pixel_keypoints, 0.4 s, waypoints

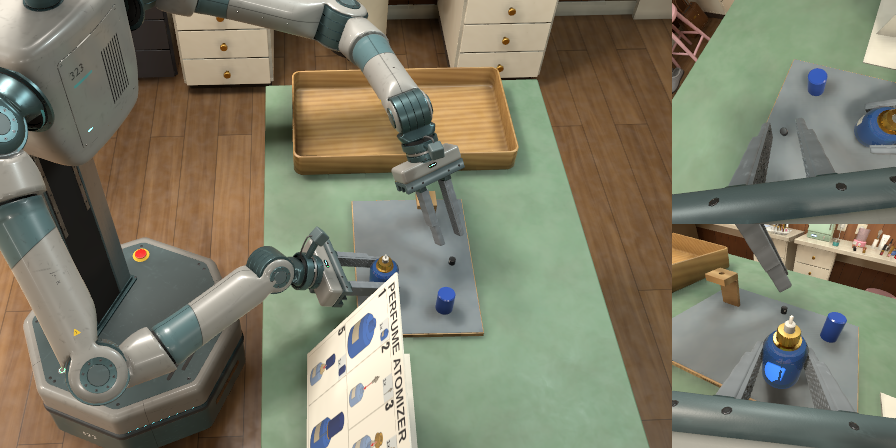R 97 101 1592, 83 7 55, 33 73 -59, 55. L 221 19 1596, 32 89 33, -86 42 -28, 34. Base. Camera 1342, 1 -63 -77

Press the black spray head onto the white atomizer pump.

R498571501542556499554594503 L595444521604534514625515517 B500500500
